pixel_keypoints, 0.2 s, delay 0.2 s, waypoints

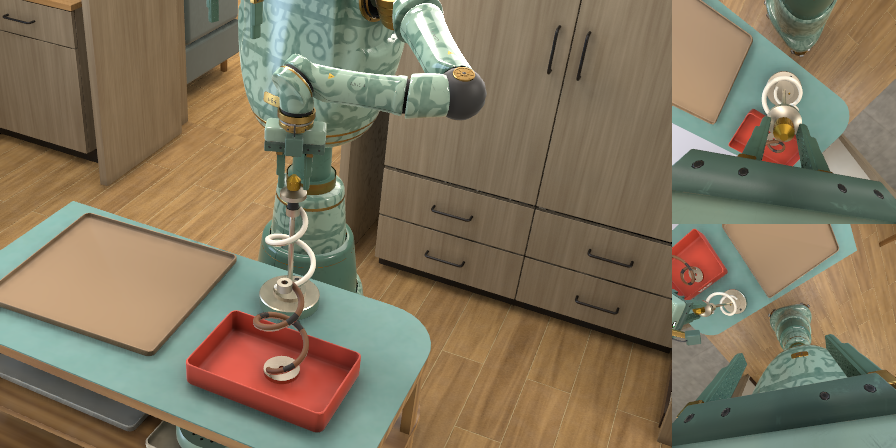R -202 -398 1685, -6 84 54, -75 -40 53, 110. L -81 -82 1623, -6 84 54, 100 7 0, 37. Base. Camera 1108, 6 -84 -54

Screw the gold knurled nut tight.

R398125500421214500376188500 L459351500466427513448444488 B500500500
